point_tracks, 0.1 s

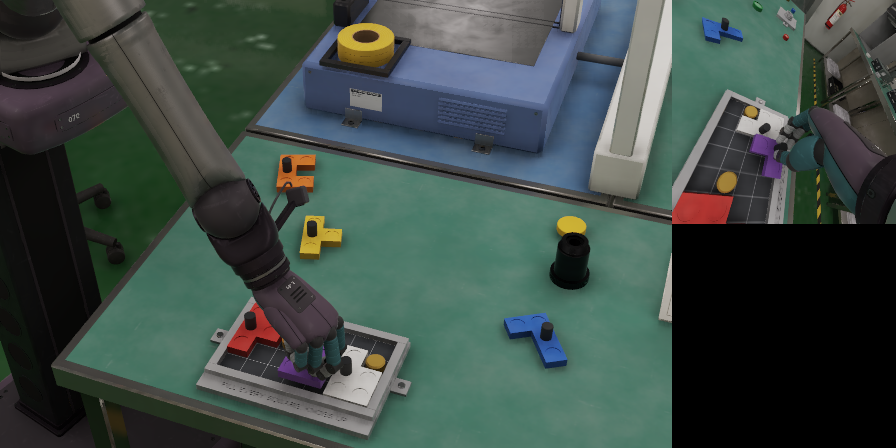R -30 171 1242, -2 76 65, 82 39 -43, 7, tips 15 37 125, 22 60 123, 4 58 122, -10 40 66, -21 39 60. Base. Camera 980, -2 -77 -63
0: (311.6, 290.7, 1.163)
1: (302.8, 353.5, 1.247)
2: (320.1, 363.1, 1.236)
3: (0.015, 0.037, 0.125)
4: (0.022, 0.060, 0.123)
5: (0.004, 0.058, 0.122)
6: (-0.010, 0.040, 0.066)
7: (-0.021, 0.039, 0.060)
base: (0.000, 0.000, 0.000)

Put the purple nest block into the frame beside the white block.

0: (312.9, 293.9, 1.167)
1: (305.9, 357.2, 1.250)
2: (318.7, 364.3, 1.242)
3: (0.015, 0.050, 0.121)
4: (0.021, 0.055, 0.122)
5: (0.004, 0.053, 0.119)
